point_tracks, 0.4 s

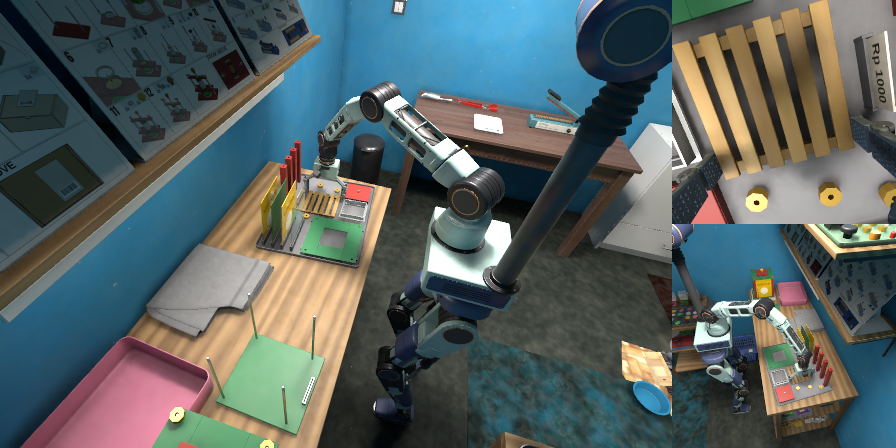R -51 -113 1465, -9 74 67, -98 -20 9, 138. Base. Camera 928, 7 -73 -68
0: (325.0, 173.1, 1.384)
1: (341.2, 200.1, 1.457)
2: (305.2, 193.0, 1.472)
base: (0.000, 0.000, 0.000)

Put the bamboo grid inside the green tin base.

0: (324.9, 172.9, 1.383)
1: (340.1, 199.4, 1.458)
2: (306.4, 192.9, 1.471)
